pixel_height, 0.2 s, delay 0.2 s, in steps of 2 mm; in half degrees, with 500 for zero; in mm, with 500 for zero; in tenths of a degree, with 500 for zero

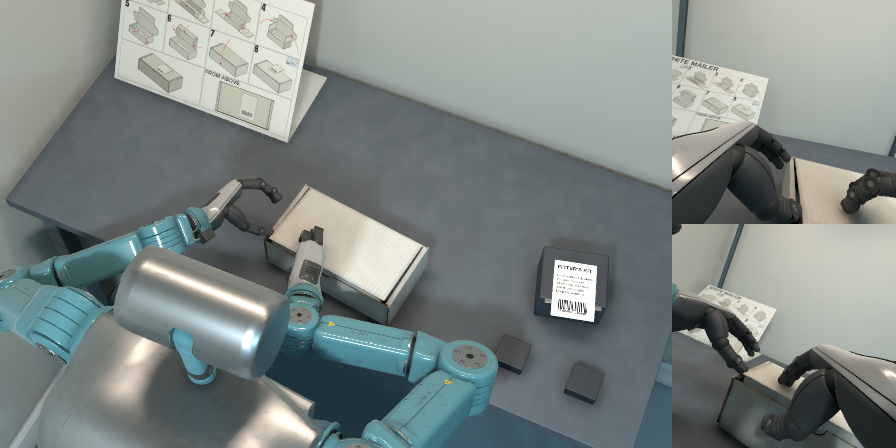R -90 1565 894, -19 80 57, 42 -46 78, 49, tips 15 17 124, 21 78 125, 8 84 125. L -140 1544 979, 86 51 1, -10 20 -97, 49, tips 5 -10 124, 21 -74 125, 4 -74 126. Base. Camera 2454, -1 85 52, 100 1 0

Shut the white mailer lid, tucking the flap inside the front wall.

R301252450495502501492t499500499i500500500m495483500 L261199465501501501492t509491501i500500500m500500500 B500500500
